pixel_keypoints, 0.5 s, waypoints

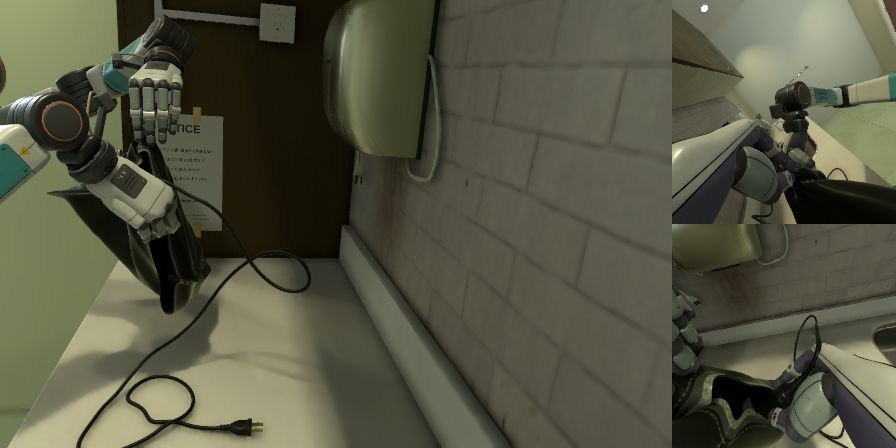R -282 -9 797, -15 46 87, 92 38 -4, 23, tips 12 25 123, 25 62 123, 2 64 124, -12 54 120, -27 55 107. L -304 -139 801, -3 100 -3, -16 2 99, 0, tips 14 -42 122, 22 -51 120, 4 -50 124, -13 -48 120, -28 -50 106. Camera 497, 8 -96 -28

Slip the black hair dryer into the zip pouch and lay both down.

R307437504313491504329502504t509547476i495474490m503482493r500499500l500499500 L312255500310368499308364499t508463475i497522488m502516491r500500499
